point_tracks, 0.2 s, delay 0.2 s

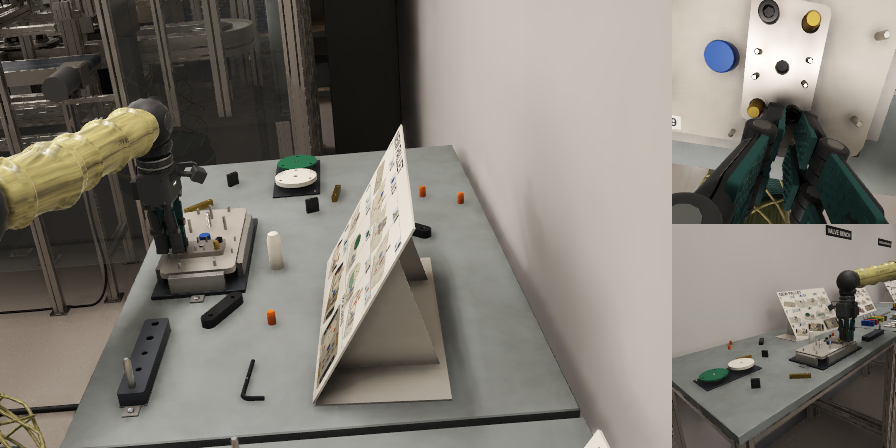R -306 34 1422, 9 90 43, -10 44 -89, 11. Base. Camera 672, -8 -90 -42
0: (158.2, 181.6, 1.371)
1: (172.7, 237.4, 1.436)
2: (167.8, 244.9, 1.408)
base: (0.000, 0.000, 0.000)

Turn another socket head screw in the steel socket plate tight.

0: (157.6, 181.8, 1.369)
1: (173.2, 236.0, 1.441)
2: (166.5, 247.2, 1.400)
